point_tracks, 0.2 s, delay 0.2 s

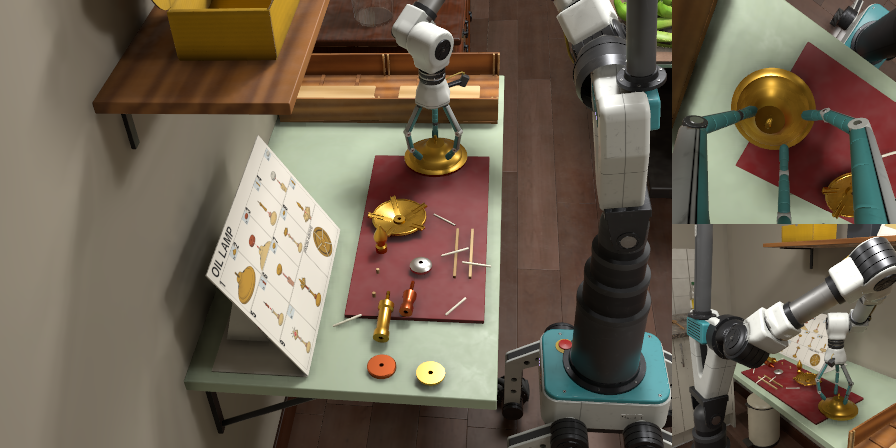R 234 -176 2107, 10 73 67, -12 68 -72, 71, tips 0 -52 200, 32 19 199, -32 19 200. Base. Camera 2134, -10 -75 -65
0: (432.0, 107.8, 2.027)
1: (434.1, 137.4, 2.140)
2: (432.4, 161.2, 2.074)
3: (0.000, -0.052, 0.200)
4: (0.032, 0.019, 0.199)
5: (-0.032, 0.019, 0.200)
base: (0.000, 0.000, 0.000)

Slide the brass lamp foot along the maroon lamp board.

0: (431.7, 114.6, 2.008)
1: (433.6, 147.3, 2.115)
2: (432.1, 166.8, 2.058)
3: (0.000, -0.017, 0.195)
5: (-0.032, 0.019, 0.199)
